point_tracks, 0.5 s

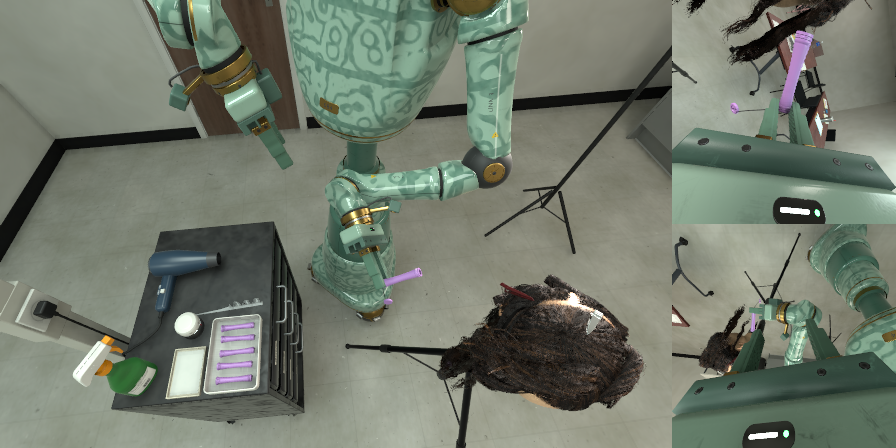R -91 -122 510, 36 59 73, -30 -67 68, 59. L 93 118 639, 34 91 -21, -54 0 -84, 16. Camera 1744, -4 -56 -83
0: (236.0, 80.7, 0.423)
1: (283.7, 161.1, 0.483)
2: (275.3, 136.6, 0.537)
10: (359.5, 226.9, 0.664)
11: (377.0, 282.3, 0.624)
12: (384.2, 279.5, 0.654)

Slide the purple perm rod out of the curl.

0: (267.6, 136.4, 0.484)
1: (308.0, 201.7, 0.535)
2: (310.1, 179.3, 0.581)
10: (329.4, 199.9, 0.705)
11: (332.7, 246.8, 0.638)
12: (343.4, 249.5, 0.659)
